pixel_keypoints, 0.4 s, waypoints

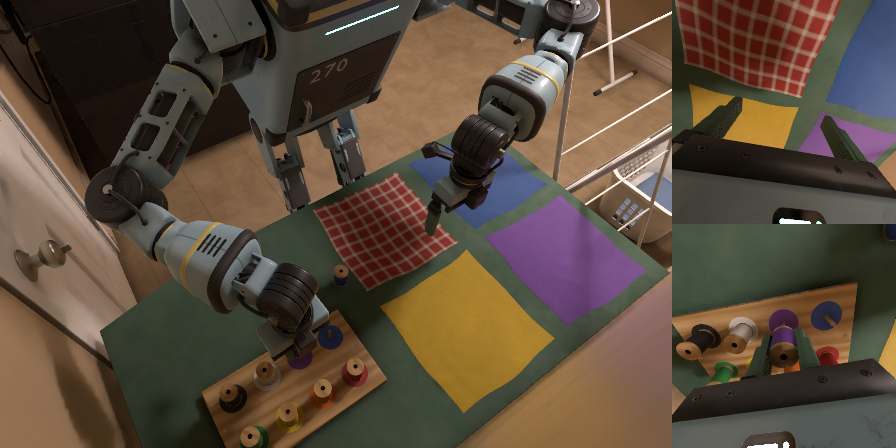R -68 224 794, 0 59 81, 81 -48 34, 30. L 239 -17 900, 0 58 81, 82 -46 33, 110. Base. Camera 1645, 0 -58 -81

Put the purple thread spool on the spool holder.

R456647511452696512472675510 L629428500 B500500500
